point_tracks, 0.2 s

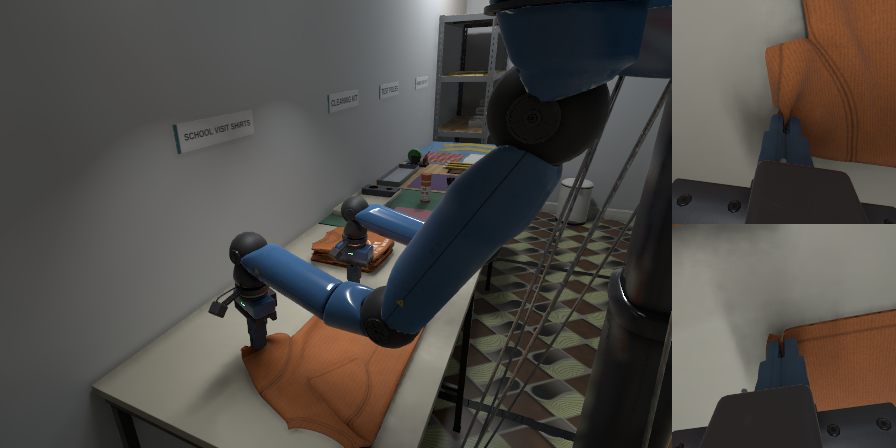R 51 170 1154, 0 92 39, 90 17 -41, 3. L -171 257 894, 1 91 40, 64 31 -70, 4. Base. Camera 619, -3 -93 -37
0: (353.6, 244.8, 1.108)
1: (349.2, 282.0, 1.159)
2: (356.8, 283.9, 1.149)
10: (252.6, 293.7, 0.846)
11: (260.1, 342.6, 0.886)
12: (254.7, 337.0, 0.903)
base: (0.000, 0.000, 0.000)

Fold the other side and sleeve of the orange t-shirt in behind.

0: (355.9, 242.9, 1.103)
1: (350.0, 279.9, 1.156)
2: (358.2, 282.1, 1.146)
10: (256.5, 288.4, 0.833)
11: (262.9, 337.2, 0.877)
12: (257.7, 332.6, 0.890)
